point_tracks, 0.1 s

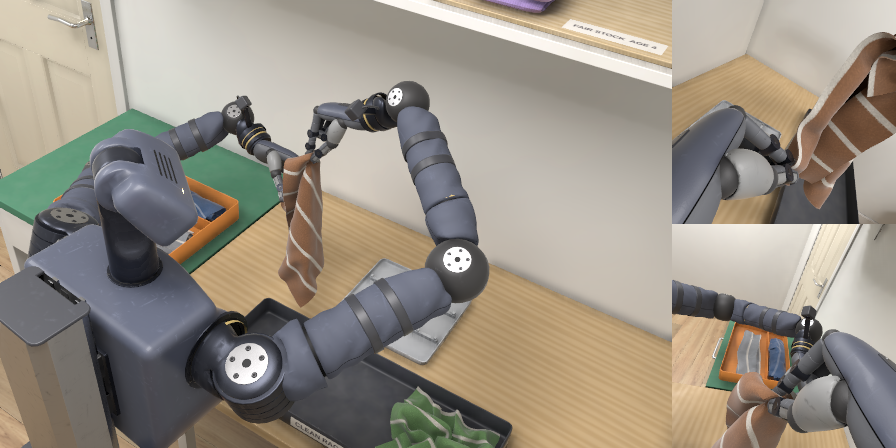R -43 -131 1371, -46 72 53, -61 -68 40, 0, tips 15 38 125, 17 52 126, 6 45 63, -10 43 56, -22 42 51. L -106 -58 1525, 2 91 -42, -100 -1 -6, 0, tips 15 -44 125, 21 -53 127, 2 -47 125, -12 -47 122, -28 -49 109. Camera 1183, 5 -78 -62
0: (341.8, 99.6, 1.307)
1: (315.0, 155.3, 1.367)
2: (308.5, 148.4, 1.375)
3: (0.015, 0.038, 0.125)
4: (0.017, 0.052, 0.126)
5: (0.006, 0.045, 0.063)
6: (-0.010, 0.043, 0.056)
7: (-0.022, 0.042, 0.051)
10: (284.2, 144.3, 1.575)
11: (278.6, 194.8, 1.525)
12: (288.4, 194.9, 1.526)
13: (0.015, -0.044, 0.125)
14: (0.021, -0.053, 0.127)
15: (0.002, -0.047, 0.125)
16: (-0.012, -0.047, 0.122)
17: (-0.028, -0.049, 0.109)

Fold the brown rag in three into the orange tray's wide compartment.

0: (342.8, 103.4, 1.316)
1: (314.2, 158.1, 1.374)
2: (308.2, 151.0, 1.382)
3: (0.019, 0.073, 0.107)
4: (0.023, 0.018, 0.107)
6: (-0.010, 0.044, 0.056)
7: (-0.021, 0.041, 0.052)
10: (274.4, 133.9, 1.561)
11: (270.3, 187.7, 1.526)
12: (280.1, 187.6, 1.527)
13: (0.020, -0.080, 0.107)
14: (0.019, -0.031, 0.116)
15: (0.005, -0.039, 0.120)
